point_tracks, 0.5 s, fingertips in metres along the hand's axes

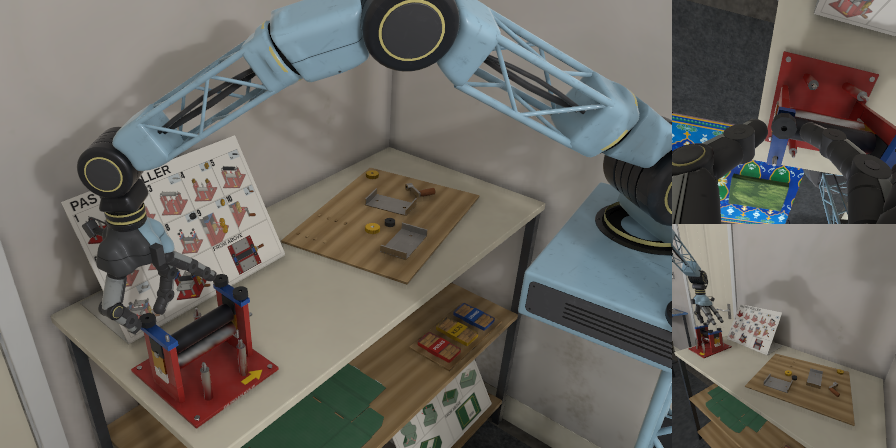R -317 146 1072, 1 85 52, 54 -44 71, 33, tips 0 -29 176, 30 125 157, 0 27 178, -30 124 157. Camera 1707, -1 -85 -52
0: (132.7, 251.0, 1.009)
1: (133.1, 319.3, 1.053)
2: (157.0, 302.2, 1.091)
3 thumb: (0.000, -0.029, 0.176)
4 index: (0.030, 0.125, 0.157)
5 middle: (0.000, 0.027, 0.178)
6 ring: (-0.030, 0.124, 0.157)

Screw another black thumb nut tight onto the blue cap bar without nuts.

0: (132.2, 251.0, 1.010)
1: (147.0, 320.2, 1.051)
2: (143.0, 301.6, 1.093)
4 index: (0.030, 0.124, 0.157)
5 middle: (0.000, 0.028, 0.178)
6 ring: (-0.030, 0.124, 0.158)
